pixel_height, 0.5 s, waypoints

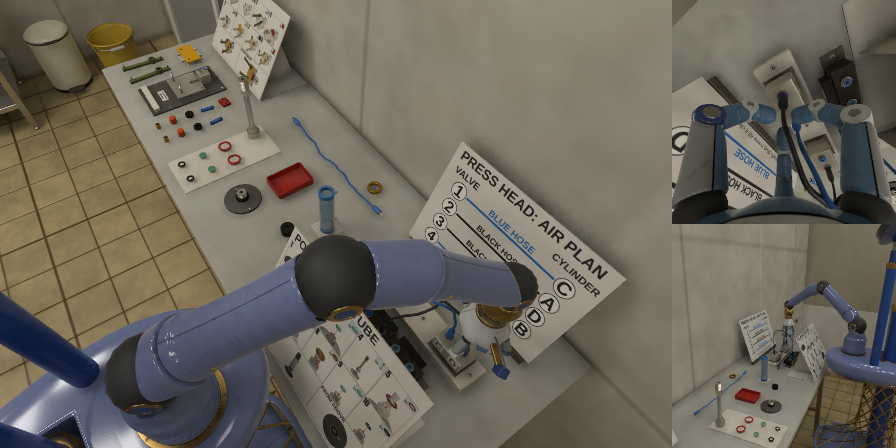R 272 844 316, 0 100 0, -90 0 44, 20, tips 0 -18 131, 15 9 132, -15 9 132. Base. Camera 982, 0 81 59, 100 0 0

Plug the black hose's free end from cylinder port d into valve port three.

R474337170500500500544t500478511i520511511m480511510 B500500500
